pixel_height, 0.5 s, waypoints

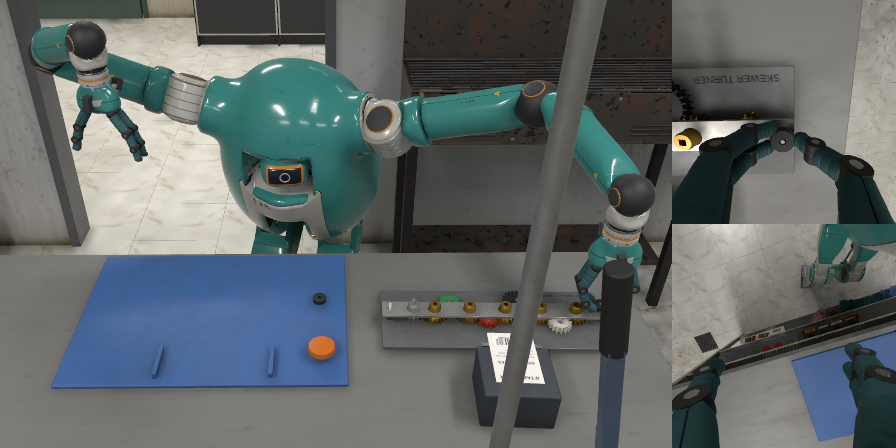R -481 691 1299, 0 100 0, 97 0 -25, 126, tips 0 -75 146, 12 74 147, -12 74 147. L 495 847 985, 0 100 0, 100 0 -9, 18, tips 0 18 145, 12 -16 146, -12 -18 146. Base. Camera 902, 0 56 83, 100 0 0

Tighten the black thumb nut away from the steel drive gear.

R107147211i500500500m500500500 L600301055500635500485t500491497i500503499m500505498 B500500500
